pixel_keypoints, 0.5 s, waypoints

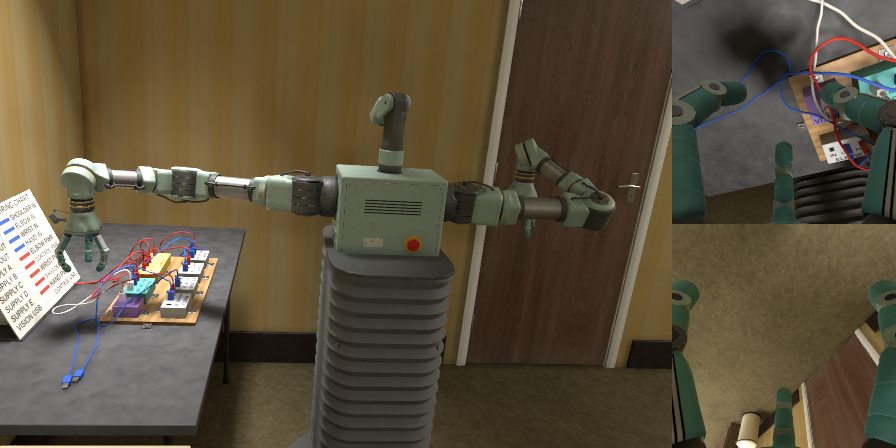R 582 8 1742, -7 96 27, -9 -28 96, 142, tips 0 -82 147, 71 41 147, -71 41 147. L -670 107 1441, -7 96 27, -24 -28 93, 70, tips 0 43 145, 38 -22 146, -37 -22 146. Base. Camera 719, 7 -96 -27

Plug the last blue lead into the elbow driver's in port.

R684448500 L248494500253549500247567500t500500500i500500500m500500500 B402527499
